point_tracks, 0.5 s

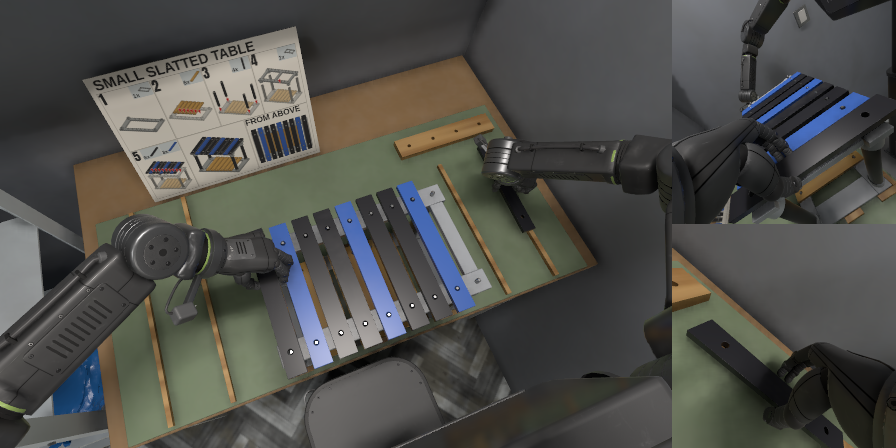R 406 -92 918, -2 38 92, 95 -27 13, 40, tips 12 13 105, 20 65 106, 5 65 105, -9 34 55, -18 33 50. L -106 89 608, 10 50 86, -93 35 -9, 25, tips 13 -20 105, 20 -57 106, 5 -58 105, -9 -36 47, -18 -35 43. Base. Camera 847, 2 -38 -92
0: (529.6, 157.0, 0.808)
1: (493.9, 187.6, 0.914)
2: (516.5, 181.0, 0.922)
3: (0.012, 0.013, 0.105)
4: (0.020, 0.065, 0.106)
5: (0.005, 0.065, 0.105)
6: (-0.009, 0.034, 0.055)
7: (-0.018, 0.033, 0.050)
10: (244.9, 245.6, 0.505)
11: (254.2, 284.6, 0.606)
12: (281.3, 274.3, 0.610)
13: (0.013, -0.020, 0.105)
14: (0.020, -0.057, 0.106)
15: (0.005, -0.058, 0.105)
16: (-0.009, -0.036, 0.047)
17: (-0.018, -0.035, 0.043)
base: (0.000, 0.000, 0.000)

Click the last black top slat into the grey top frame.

0: (529.5, 156.9, 0.808)
1: (493.9, 187.5, 0.914)
2: (516.5, 180.9, 0.922)
3: (0.012, 0.013, 0.104)
5: (0.005, 0.066, 0.106)
6: (-0.008, 0.034, 0.054)
7: (-0.018, 0.033, 0.049)
10: (238.7, 248.7, 0.507)
11: (258.7, 283.6, 0.611)
12: (276.3, 276.5, 0.612)
13: (0.016, -0.040, 0.099)
14: (0.018, -0.040, 0.101)
15: (0.005, -0.055, 0.104)
16: (-0.009, -0.035, 0.047)
